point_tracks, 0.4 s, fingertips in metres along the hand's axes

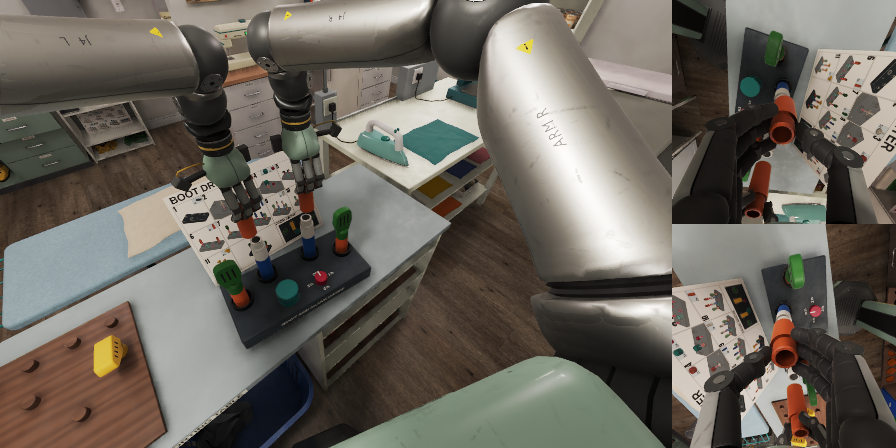R -77 -101 640, 1 68 74, 45 65 -61, 25, tips 0 -21 145, 23 16 146, 0 22 147, -23 15 146. L -213 -36 585, 0 69 73, -71 -51 48, 25, tips 0 20 145, 23 -15 146, 0 -22 147, -23 -15 146. Base. Camera 1598, 0 -68 -73
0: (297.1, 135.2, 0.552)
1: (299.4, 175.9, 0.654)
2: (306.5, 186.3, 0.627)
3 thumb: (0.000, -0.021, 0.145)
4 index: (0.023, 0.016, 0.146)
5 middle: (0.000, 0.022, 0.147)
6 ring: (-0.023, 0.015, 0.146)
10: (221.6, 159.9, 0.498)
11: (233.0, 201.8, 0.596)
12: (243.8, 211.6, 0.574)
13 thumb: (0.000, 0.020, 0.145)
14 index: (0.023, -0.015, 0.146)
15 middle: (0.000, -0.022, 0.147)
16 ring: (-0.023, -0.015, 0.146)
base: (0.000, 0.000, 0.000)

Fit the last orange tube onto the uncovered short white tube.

0: (297.2, 135.1, 0.551)
1: (300.7, 177.5, 0.649)
2: (305.4, 184.4, 0.631)
3 thumb: (0.000, -0.016, 0.144)
4 index: (0.023, 0.017, 0.146)
5 middle: (0.000, 0.013, 0.145)
6 ring: (-0.023, 0.016, 0.146)
10: (228.1, 156.3, 0.497)
11: (240.5, 200.3, 0.592)
12: (247.8, 206.7, 0.578)
13 thumb: (0.000, 0.017, 0.144)
14 index: (0.023, -0.016, 0.146)
15 middle: (0.000, -0.015, 0.145)
16 ring: (-0.023, -0.016, 0.146)
